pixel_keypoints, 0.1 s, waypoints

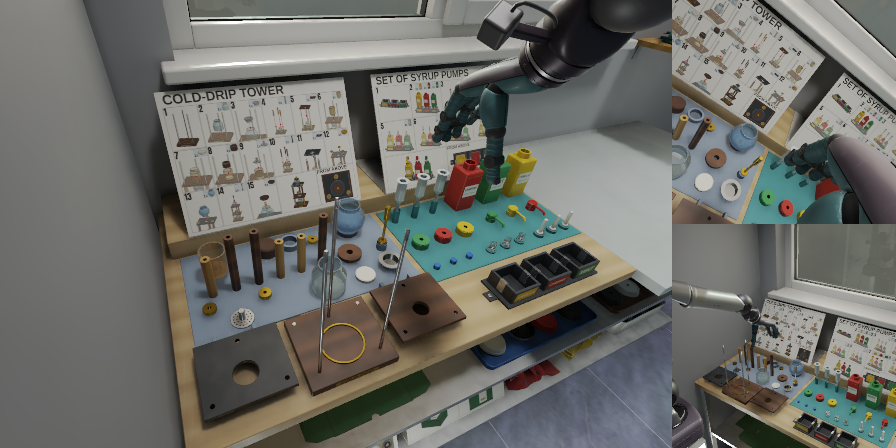R 173 -96 484, -6 78 63, -34 -61 72, 96, tips 15 -12 123, 21 106 124, 4 106 125, -13 107 122, -28 104 102. Base. Camera 1383, 6 -78 -63

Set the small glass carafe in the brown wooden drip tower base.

R655250503653425503603365503 B546529519
